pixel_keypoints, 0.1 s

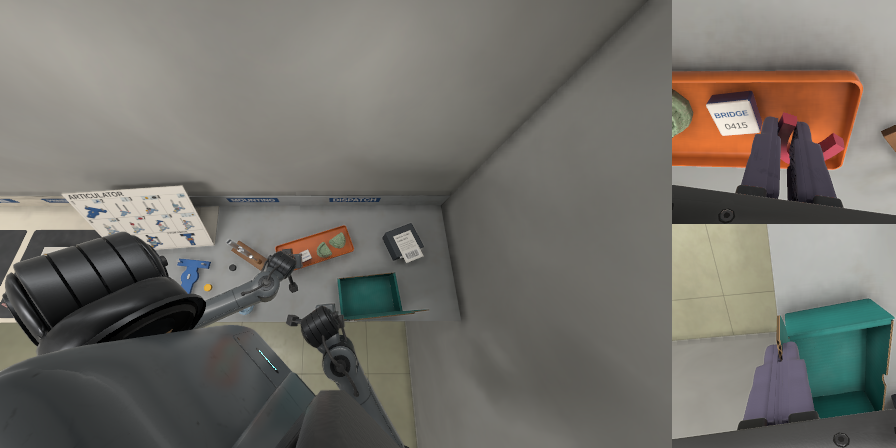R -14 299 707, 11 34 94, -10 -93 35, 2. L -171 141 903, -3 7 100, -99 10 -4, 13. Base. Camera 952, 0 -35 -94

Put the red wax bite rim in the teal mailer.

R492652494498655493496639498 L451556500454552500459551500
